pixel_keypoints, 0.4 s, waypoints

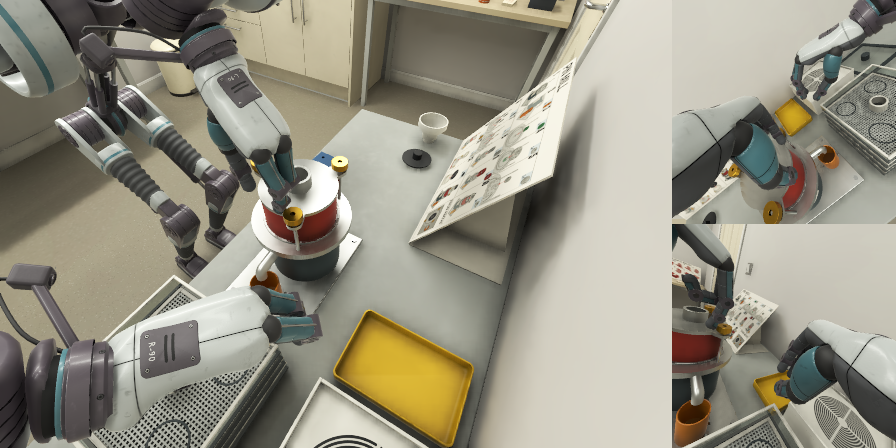R -65 122 363, 36 30 88, 89 -39 -23, 15, tips 21 40 153, 30 76 154, 6 75 154. L -103 -46 444, 0 64 77, -77 -49 41, 29, tips 22 -22 153, 22 -89 155, 9 -54 93. Base. Camera 540, 1 -63 -77

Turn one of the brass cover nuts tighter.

R372653501431662502459647499t500500500i500500500m500500500 L440341497440442500465467496t500500500i498493499m500500500 B500500500
